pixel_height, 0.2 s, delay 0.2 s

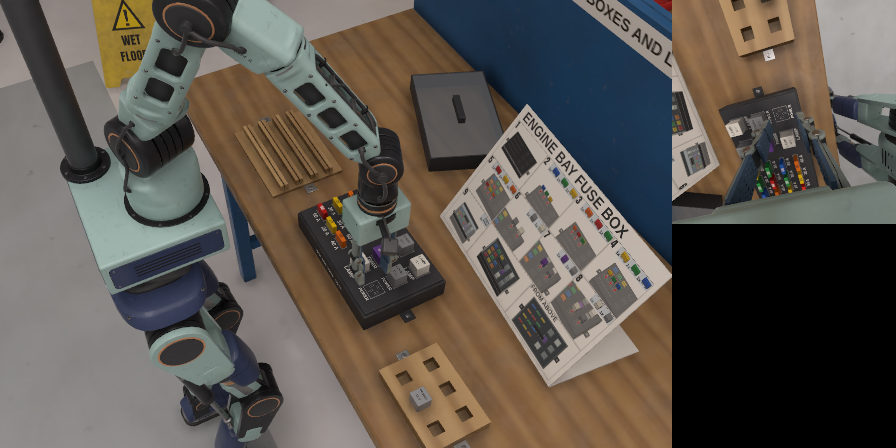R 59 1029 731, 0 100 0, -89 0 -46, 42. Base. Camera 1156, 0 78 63, 100 1 0

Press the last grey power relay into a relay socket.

R393311128500500500500 B500500500
